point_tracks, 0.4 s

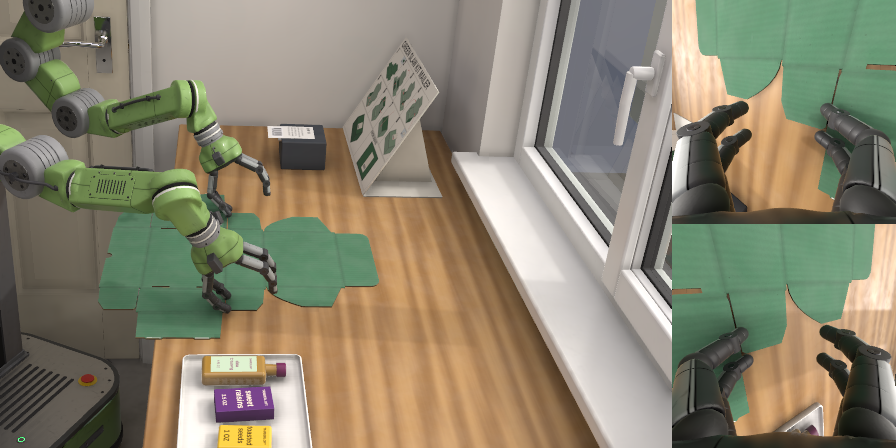R -162 123 1705, 43 68 59, 90 -38 -21, 80, tips 18 -47 147, 18 48 147, -18 48 147, -18 -47 147. L -197 -55 2038, 47 83 30, -88 48 5, 80, tips 18 48 147, 18 -48 147, -18 -48 147, -18 47 146. Base. Camera 954, 7 -88 -47
0: (213.9, 246.2, 1.634)
1: (223.4, 299.6, 1.716)
2: (271.0, 279.7, 1.695)
3: (0.018, -0.047, 0.147)
4: (0.018, 0.048, 0.147)
5: (-0.018, 0.048, 0.147)
6: (-0.018, -0.047, 0.147)
10: (217.8, 151.1, 2.002)
11: (225.5, 208.6, 2.040)
12: (265.2, 186.9, 2.035)
13: (0.018, 0.048, 0.147)
14: (0.018, -0.048, 0.147)
15: (-0.018, -0.048, 0.147)
16: (-0.018, 0.047, 0.146)
base: (0.000, 0.000, 0.000)

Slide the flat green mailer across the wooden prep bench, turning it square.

0: (220.6, 220.3, 1.609)
1: (229.4, 275.5, 1.691)
2: (277.9, 255.2, 1.671)
6: (-0.018, -0.050, 0.147)
10: (221.3, 128.4, 1.981)
11: (228.4, 186.9, 2.020)
12: (268.8, 165.3, 2.016)
16: (-0.018, 0.051, 0.147)
